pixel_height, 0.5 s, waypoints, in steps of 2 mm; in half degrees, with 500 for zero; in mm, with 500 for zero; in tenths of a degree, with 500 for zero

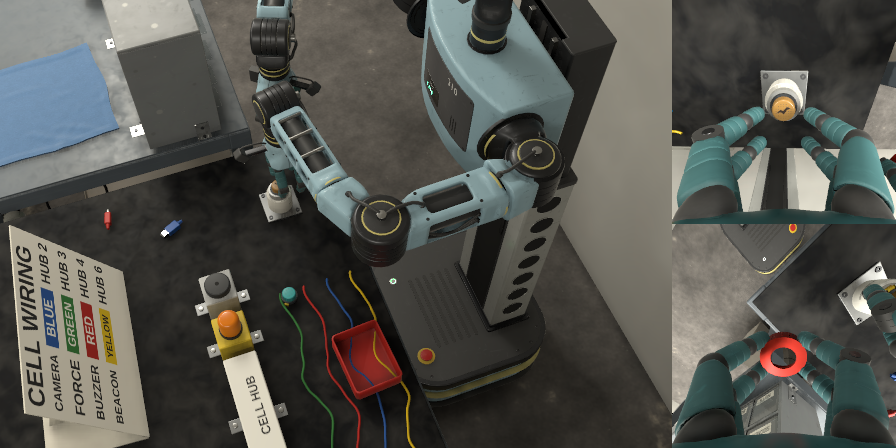R -141 1313 1077, 0 100 -1, -35 -1 -94, 28, tips 19 -22 130, 19 22 130, -19 22 130, -19 -24 131. L -124 1332 935, 1 100 -1, -33 1 94, 40, tips 19 28 131, 19 -28 131, -19 -28 131, -19 28 131. Base. Camera 2344, -2 85 53, 100 2 0

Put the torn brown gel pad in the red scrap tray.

R279115516501500500486t499508498i501484494m501483494r501519493 L286180501501500501501t500500500i500500500m500500500r500500500 B500500500
